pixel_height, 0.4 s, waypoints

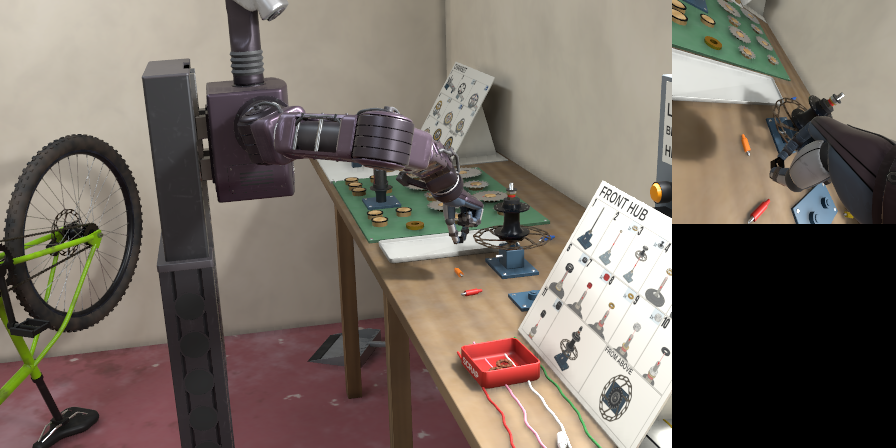R 213 566 1645, 0 100 -1, 70 1 71, 3, tips 13 29 104, 13 52 105, 6 37 54, -8 33 49, -18 33 44. Base. Camera 673, -2 30 95, 100 6 0

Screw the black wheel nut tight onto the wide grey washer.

R481186197501436500497t501511496i502490497m500500499r500501499l500501499 B500500500
